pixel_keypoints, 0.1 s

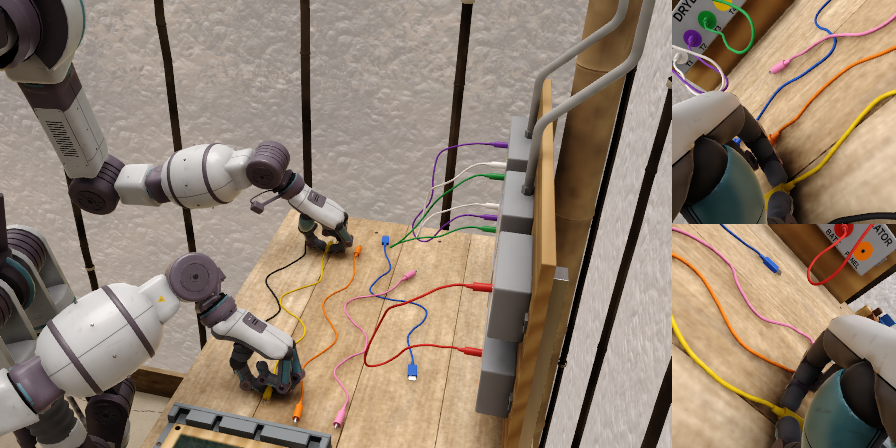R -116 297 1181, 3 94 33, 97 5 -23, 0, tips 24 44 132, 27 70 134, 8 54 83. L -15 59 1571, 12 74 67, -96 -9 26, 0, tips 24 -44 132, 28 -71 134, 9 -56 78. Base. Camera 872, 0 -85 -52

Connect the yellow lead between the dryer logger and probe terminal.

R432656510428751499439753499t502510496i502489495m501500497 L485484494488535500497536500t501491496i502510495m500500500 B500500500
